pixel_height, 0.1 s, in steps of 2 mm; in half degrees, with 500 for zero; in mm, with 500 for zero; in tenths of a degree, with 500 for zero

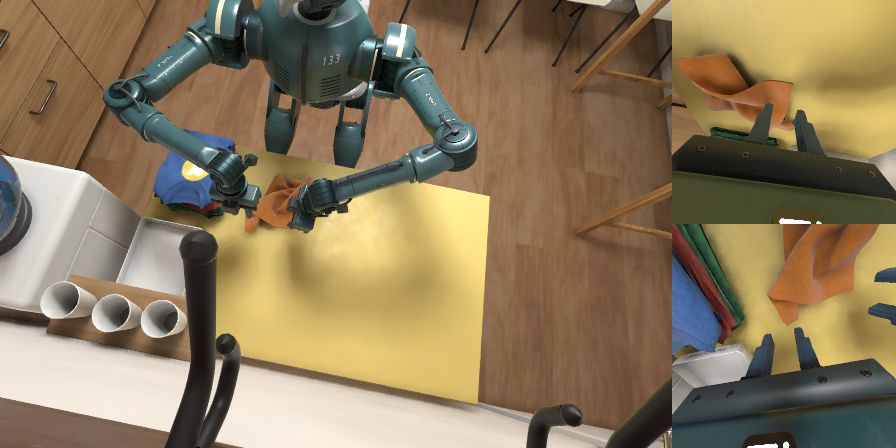R -193 934 352, -1 100 -9, 98 0 -20, 30. L -58 958 347, -36 93 8, -19 1 -98, 31. Base. Camera 1796, 6 94 33, 100 -6 0

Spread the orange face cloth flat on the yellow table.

R241211430500500500500 L293217419 B500500500
